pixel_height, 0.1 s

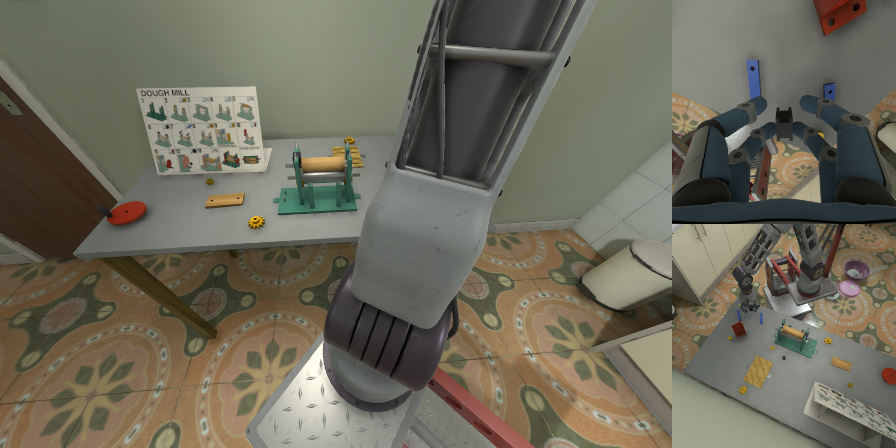R 274 376 532, 0 100 0, 80 0 60, 36, tips 18 -26 146, 18 26 147, -18 16 150, -18 -16 150. Base. Head -51 47. Camera 480, 0 73 68, 100 0 0

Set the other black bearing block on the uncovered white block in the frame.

R423162147500513500501t500501500i500500500m500486496r500513495 B500500500 E501500
